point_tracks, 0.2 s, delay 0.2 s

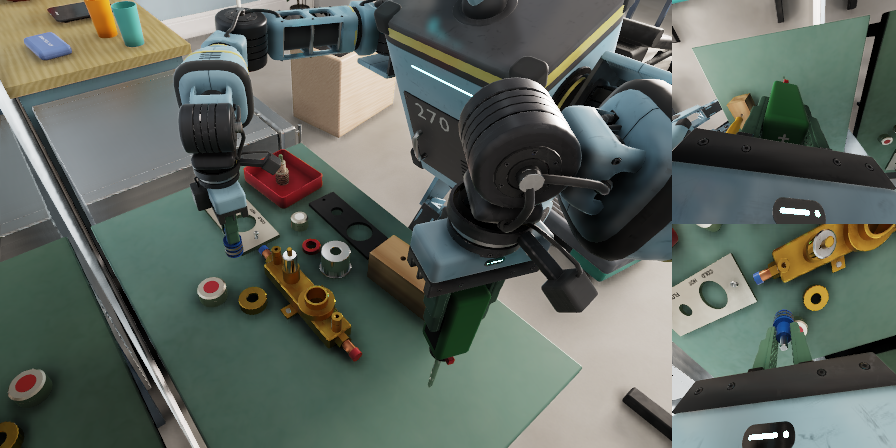R -185 13 768, -2 72 70, 47 62 -63, 19. L 125 91 456, -1 72 70, -96 19 -20, 42. Base. Camera 1517, 2 -72 -69
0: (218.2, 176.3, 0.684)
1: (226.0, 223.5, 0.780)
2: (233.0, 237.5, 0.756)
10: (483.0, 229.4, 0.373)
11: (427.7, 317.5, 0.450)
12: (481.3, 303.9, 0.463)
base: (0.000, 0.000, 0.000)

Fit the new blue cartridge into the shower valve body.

0: (267.6, 184.3, 0.635)
1: (270.5, 235.4, 0.728)
2: (277.4, 247.1, 0.709)
10: (483.4, 228.4, 0.372)
11: (433.2, 315.5, 0.451)
12: (476.5, 304.6, 0.461)
